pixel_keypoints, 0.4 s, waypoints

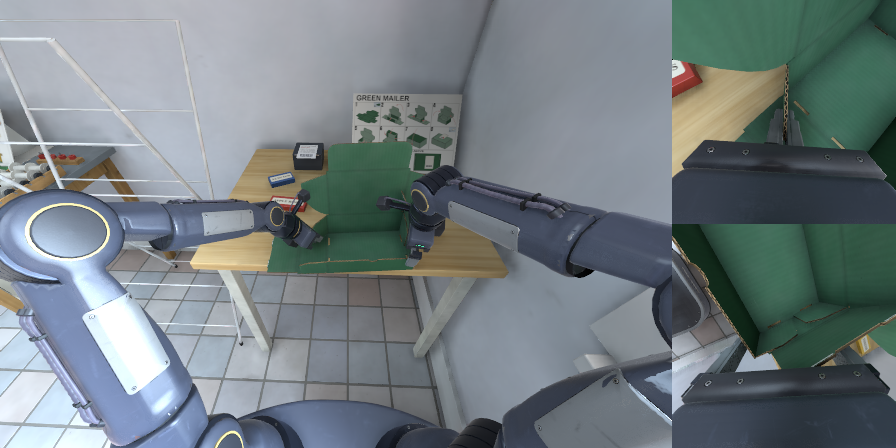R 194 41 616, 9 44 89, 23 -88 41, 110. L -56 39 731, 46 25 85, 69 51 -52, 3. Base. Camera 1347, 0 -73 -68

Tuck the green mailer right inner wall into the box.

R576486509566557502562487511 L457510517484529510477521517 B500500500
